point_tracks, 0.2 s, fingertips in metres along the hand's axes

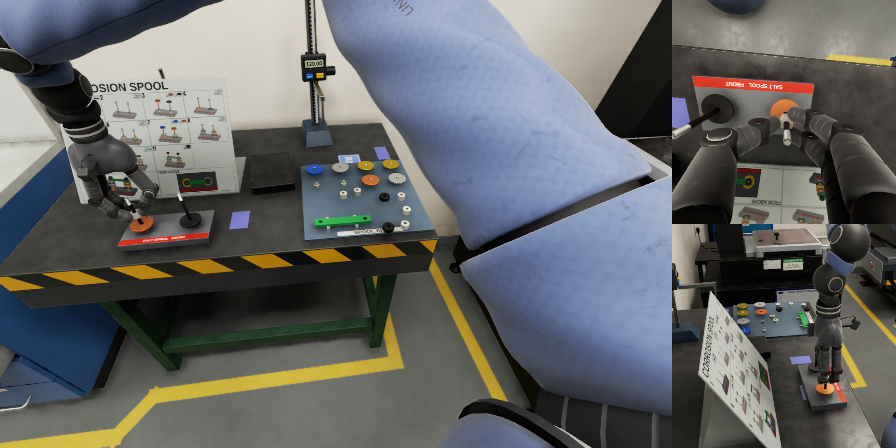R -454 -34 681, -1 72 69, -99 9 -10, 6, tips 0 -16 176, 15 14 178, -15 12 178. Base. Camera 530, 0 -72 -69
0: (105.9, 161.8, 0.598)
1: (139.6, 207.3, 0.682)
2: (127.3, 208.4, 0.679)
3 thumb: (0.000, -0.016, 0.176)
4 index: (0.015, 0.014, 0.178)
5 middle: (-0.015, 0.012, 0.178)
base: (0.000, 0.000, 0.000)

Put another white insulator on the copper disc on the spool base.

0: (110.9, 170.3, 0.611)
1: (141.9, 214.0, 0.695)
2: (132.7, 214.8, 0.692)
3 thumb: (0.000, -0.010, 0.174)
4 index: (0.015, 0.007, 0.176)
5 middle: (-0.015, 0.009, 0.177)
